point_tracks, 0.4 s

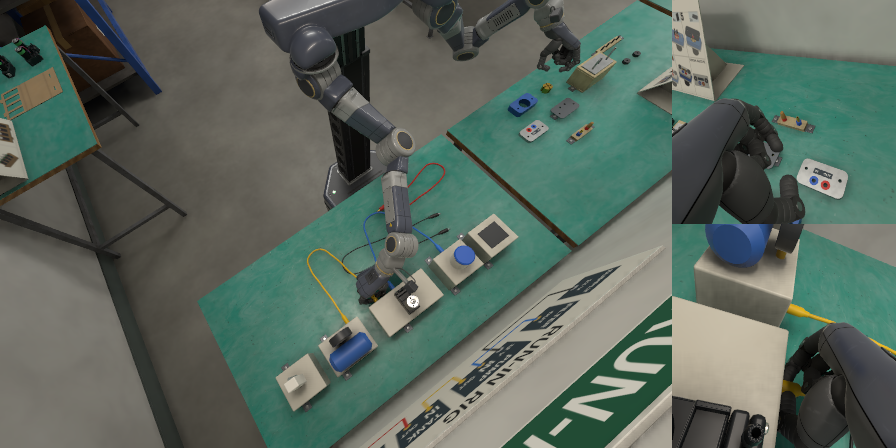R 120 236 943, 22 60 77, -91 40 -5, 0, tips 13 36 105, 18 57 109, 6 45 63, -10 43 56, -22 42 51. L 686 -480 953, 3 69 72, -97 -14 18, 14, tips 17 -26 107, 17 -67 108, 6 -43 74, -10 -40 66, -22 -39 59. Base. Camera 1004, -11 -38 -92
0: (368.2, 281.3, 0.850)
1: (376.3, 297.1, 0.943)
2: (370.5, 299.8, 0.942)
3: (0.013, 0.036, 0.105)
4: (0.018, 0.057, 0.109)
5: (0.006, 0.045, 0.063)
6: (-0.010, 0.043, 0.056)
7: (-0.022, 0.042, 0.051)
10: (571.9, 27.7, 0.866)
11: (545.5, 71.3, 0.956)
12: (557.4, 71.9, 0.950)
13: (0.017, -0.026, 0.107)
14: (0.017, -0.067, 0.108)
15: (0.006, -0.043, 0.074)
16: (-0.010, -0.040, 0.066)
17: (-0.022, -0.039, 0.059)
base: (0.000, 0.000, 0.000)

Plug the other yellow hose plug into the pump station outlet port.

0: (368.7, 282.9, 0.847)
1: (377.7, 298.1, 0.940)
2: (372.1, 301.2, 0.938)
3: (0.019, 0.055, 0.094)
4: (0.023, 0.035, 0.094)
5: (0.006, 0.044, 0.063)
7: (-0.021, 0.041, 0.052)
10: (572.4, 28.4, 0.866)
11: (545.9, 71.9, 0.956)
12: (557.6, 72.5, 0.951)
13: (0.017, -0.027, 0.106)
14: (0.017, -0.068, 0.108)
16: (-0.010, -0.040, 0.065)
17: (-0.021, -0.039, 0.059)
base: (0.000, 0.000, 0.001)
